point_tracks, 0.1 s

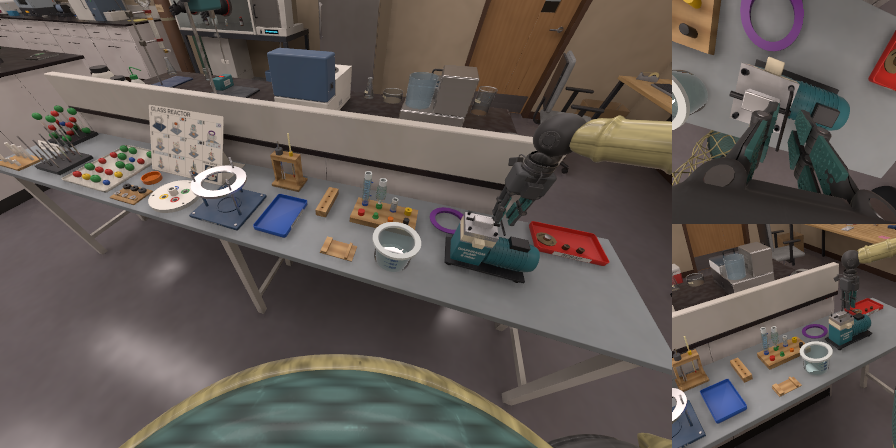R 476 -28 681, 0 70 72, 96 21 -20, 24. Base. Head 0 46. Camera 691, 0 -70 -72
0: (528.6, 177.7, 0.595)
1: (495.7, 211.6, 0.686)
2: (512.9, 214.7, 0.677)
base: (0.000, 0.000, 0.000)
head: (0.001, 0.801)

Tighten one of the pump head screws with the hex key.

0: (527.4, 180.6, 0.600)
1: (495.1, 214.3, 0.690)
2: (511.9, 216.6, 0.683)
